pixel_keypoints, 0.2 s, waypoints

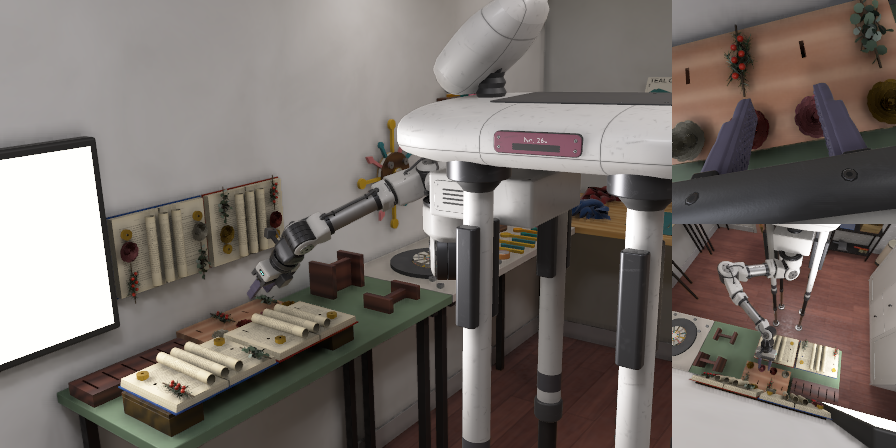R -194 169 1818, -49 61 62, 65 -22 73, 47. Base. Camera 723, -5 -97 -25

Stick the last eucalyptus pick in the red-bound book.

R447547538418592537437581536 B500500500
